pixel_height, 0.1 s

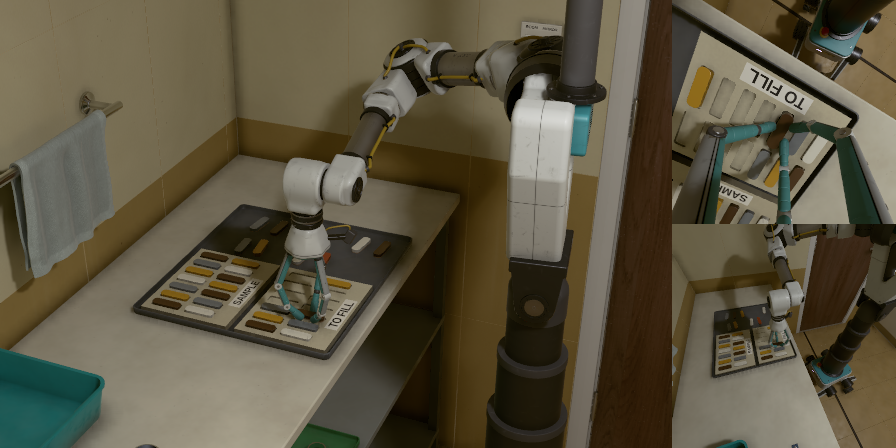R -63 1160 1734, 0 100 0, -40 0 -92, 21, tips 0 -20 199, 13 8 198, -13 8 198. Base. Camera 1188, 0 48 88, 100 1 0

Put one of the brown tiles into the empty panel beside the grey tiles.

R308313028500500500499t500499500i501500500m499500500 B500500500
